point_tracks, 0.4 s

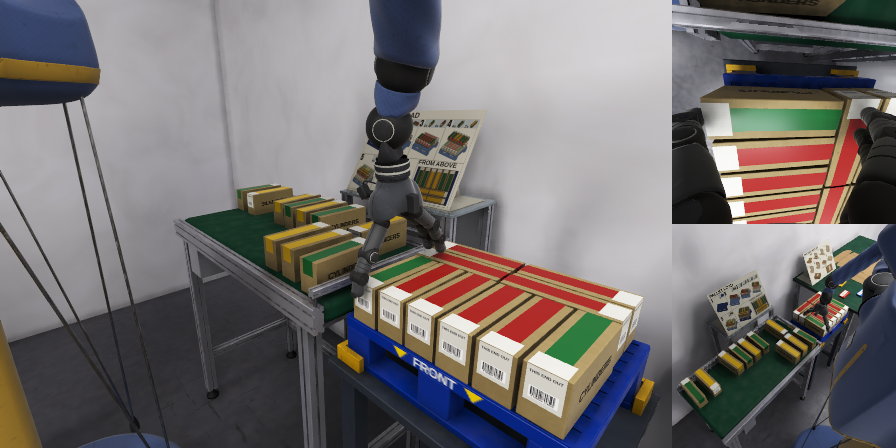R 122 82 700, 13 92 38, 77 -34 55, 152, tips 0 -108 166, 15 106 168, -15 106 168. Base. Camera 372, -2 -96 -30
0: (394.4, 207.2, 0.654)
1: (366.3, 285.2, 0.653)
2: (427.3, 248.9, 0.747)
3: (0.000, -0.108, 0.166)
4: (0.015, 0.106, 0.168)
5: (-0.015, 0.106, 0.168)
base: (0.000, 0.000, 0.000)

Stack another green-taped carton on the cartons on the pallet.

0: (391.3, 196.9, 0.644)
1: (363.0, 276.2, 0.642)
2: (425.2, 240.4, 0.736)
3: (0.000, -0.107, 0.167)
